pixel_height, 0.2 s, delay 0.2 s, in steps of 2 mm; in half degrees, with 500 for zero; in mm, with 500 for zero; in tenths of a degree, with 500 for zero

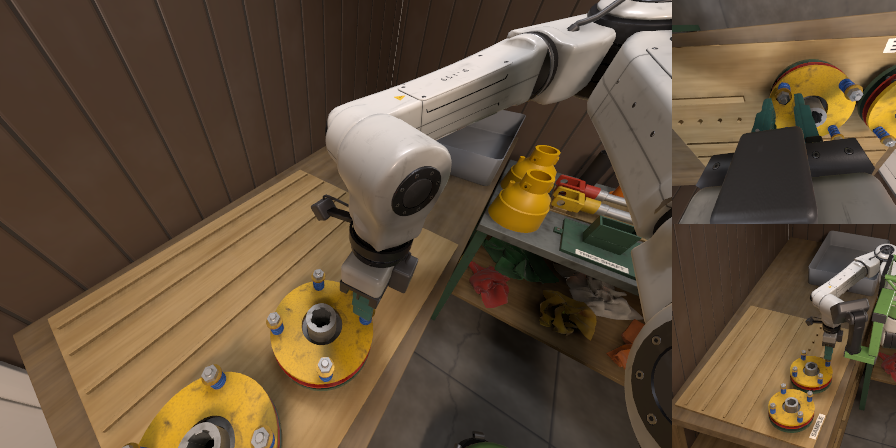R 49 342 189, 0 100 0, -51 0 -86, 28. Base. Camera 1304, 0 70 72, 100 0 0

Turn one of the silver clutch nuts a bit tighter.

R348267524500500500538 B500500500
